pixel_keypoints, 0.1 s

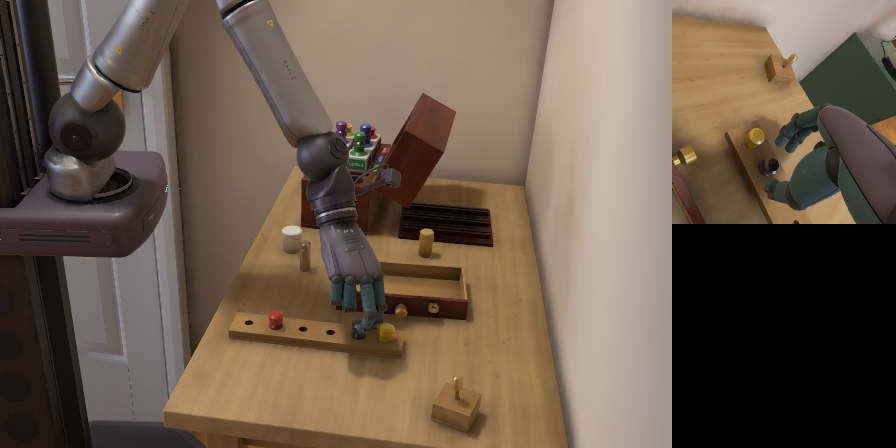R 34 131 1094, -3 89 45, 41 42 -81, 38, tips 15 20 124, 24 73 125, 6 74 125, -10 40 66, -21 39 59. Base. Camera 667, 3 -89 -45

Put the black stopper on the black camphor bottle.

R525541510514633507529660513t500504500i500495500m500495500r500500500l500500500 B500500500
